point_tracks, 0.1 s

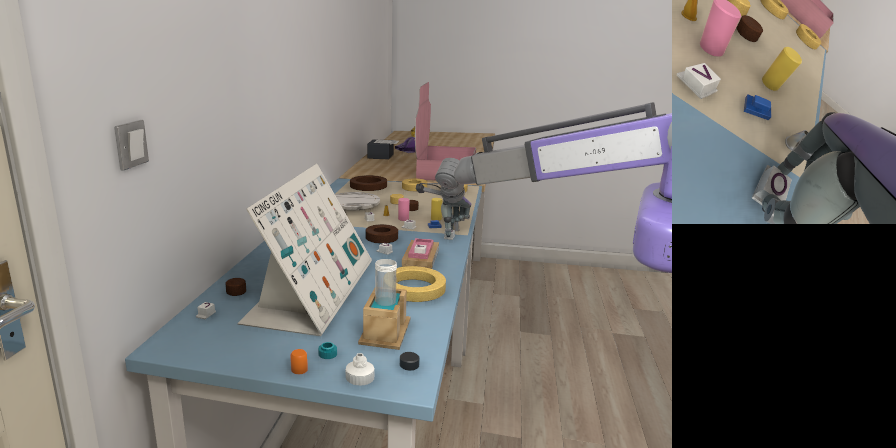R 341 18 1727, 2 95 32, 37 -30 88, 7, tips 15 29 122, 15 67 123, 6 35 84, -8 31 76, -18 32 68. Base. Camera 597, -2 -95 -32
0: (450.6, 190.2, 1.689)
1: (448.0, 230.4, 1.715)
2: (449.8, 227.6, 1.739)
3: (0.015, 0.029, 0.122)
4: (0.015, 0.067, 0.123)
5: (0.006, 0.035, 0.084)
6: (-0.008, 0.031, 0.076)
7: (-0.018, 0.032, 0.068)
base: (0.000, 0.000, 0.000)

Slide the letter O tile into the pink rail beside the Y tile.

0: (450.7, 189.8, 1.689)
1: (448.4, 229.7, 1.718)
2: (449.7, 227.6, 1.736)
3: (0.016, 0.043, 0.117)
4: (0.017, 0.052, 0.120)
5: (0.006, 0.033, 0.080)
6: (-0.008, 0.030, 0.072)
7: (-0.016, 0.032, 0.064)
